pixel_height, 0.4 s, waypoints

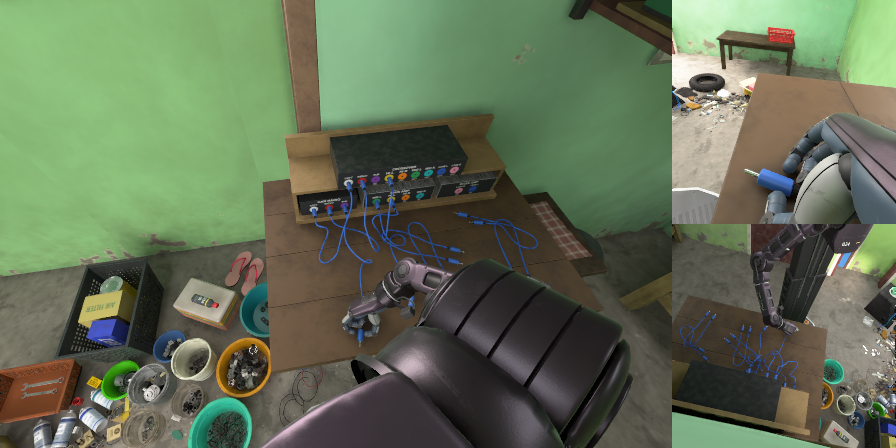R 55 746 211, -8 84 -54, -99 0 15, 10, tips 15 23 90, 15 56 91, 5 36 62, -8 34 55, -18 33 50. Base. Head -41 54. Camera 744, 0 81 59, 100 0 0

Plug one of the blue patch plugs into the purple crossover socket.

R358334000500500500493t500505500i500496500m500500501r500500500l501500499 B500500500 E500500
